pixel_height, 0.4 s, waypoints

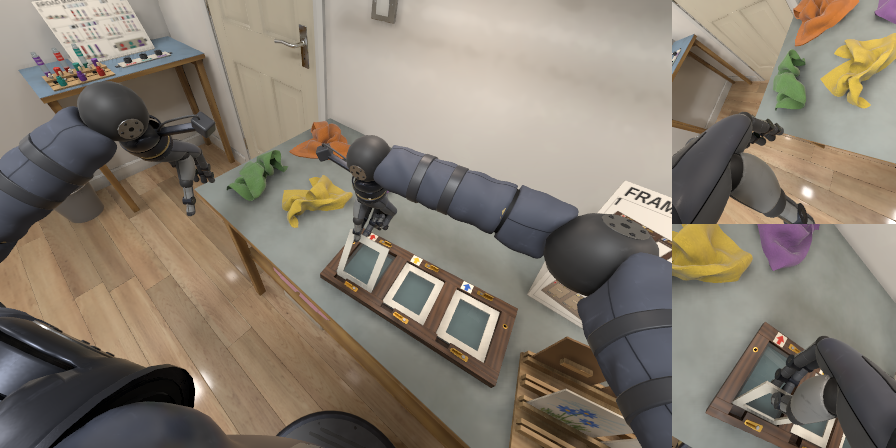R 54 488 394, -24 91 -33, 56 41 72, 0, tips 15 39 124, 24 53 125, 6 54 125, -10 43 56, -22 42 50. L -279 386 423, 1 99 -15, 6 -16 -99, 96, tips 15 12 123, 21 -106 124, 4 -106 125, -13 -107 122, -28 -104 102. Base. Camera 612, 0 75 66, 100 0 0

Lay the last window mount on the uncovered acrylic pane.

R363233114491498507509t500494500i500506500m500504500r500499500l500500500 L199191227 B500500500
